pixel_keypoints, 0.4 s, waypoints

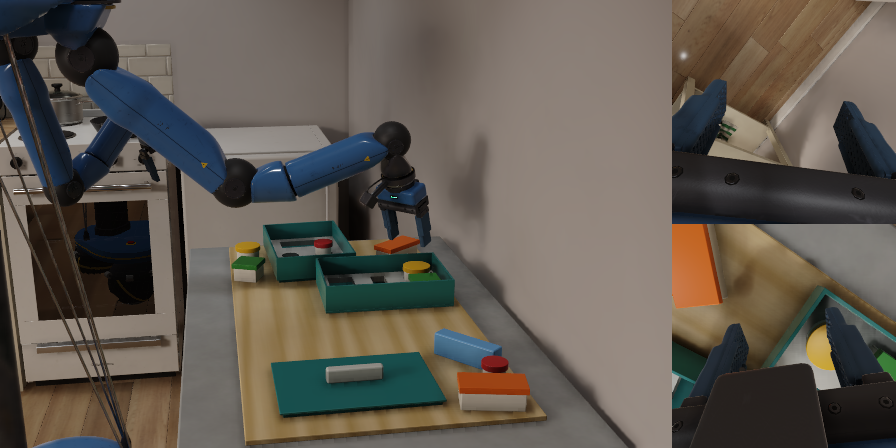R 154 24 1767, 19 85 49, 78 17 -61, 70. L -454 -156 2303, 24 82 53, 71 -52 48, 94. Base. Camera 627, -1 -96 -28

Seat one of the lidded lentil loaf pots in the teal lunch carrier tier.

R550435563544499560575511559 L320357500 B500500500
